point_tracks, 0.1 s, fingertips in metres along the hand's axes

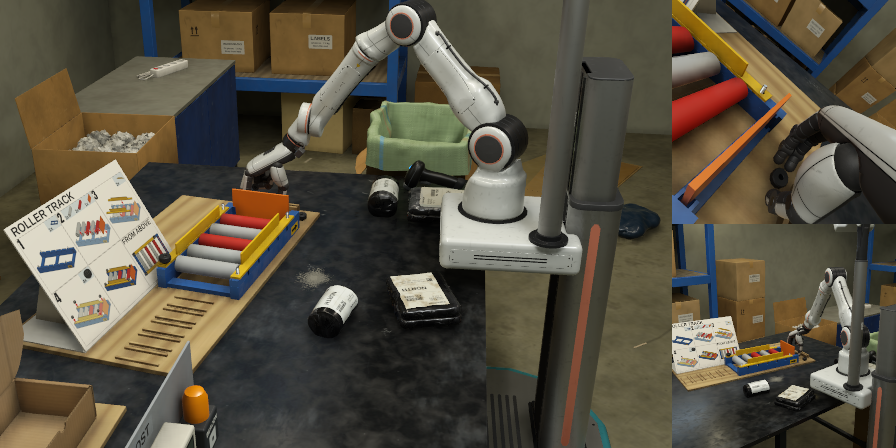R -200 -49 2342, 0 91 42, -99 -5 12, 38, tips 21 37 176, 33 96 178, 9 96 178, -14 57 93, -30 55 85. Base. Camera 977, 0 -91 -42
0: (263.2, 166.6, 2.291)
1: (274.9, 206.5, 2.338)
2: (255.1, 205.5, 2.345)
3 thumb: (0.021, 0.037, 0.176)
4 index: (0.033, 0.096, 0.178)
5 middle: (0.009, 0.096, 0.178)
6 ring: (-0.014, 0.057, 0.093)
7 little: (-0.030, 0.055, 0.085)
base: (0.000, 0.000, 0.000)

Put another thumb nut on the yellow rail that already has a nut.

0: (263.2, 166.6, 2.291)
1: (272.1, 206.3, 2.339)
2: (257.9, 205.6, 2.344)
3 thumb: (0.021, 0.046, 0.176)
4 index: (0.033, 0.087, 0.178)
5 middle: (0.009, 0.085, 0.178)
7 little: (-0.030, 0.055, 0.084)
